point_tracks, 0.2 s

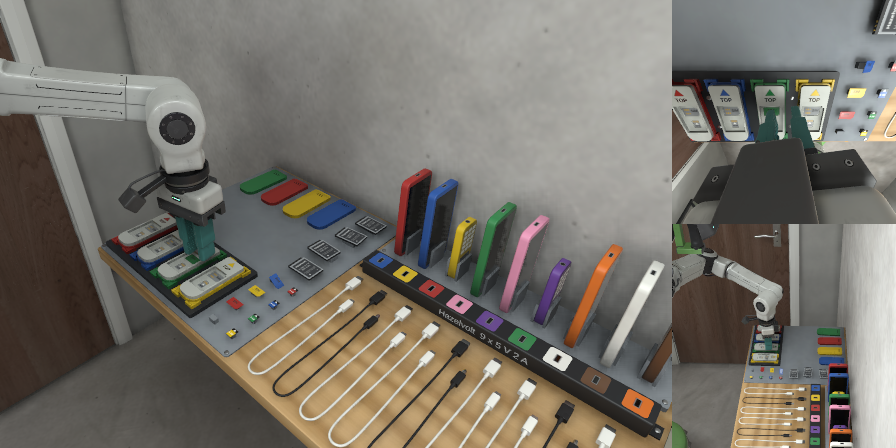R -223 38 796, -2 82 58, 85 31 -42, 22. Base. Camera 544, 2 -82 -58
0: (186.5, 183.0, 0.727)
1: (188.9, 242.3, 0.804)
2: (207.8, 250.8, 0.787)
base: (0.000, 0.000, 0.000)

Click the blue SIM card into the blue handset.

0: (201.0, 185.3, 0.723)
1: (200.4, 245.7, 0.798)
2: (222.9, 252.1, 0.786)
base: (0.000, 0.000, -0.001)
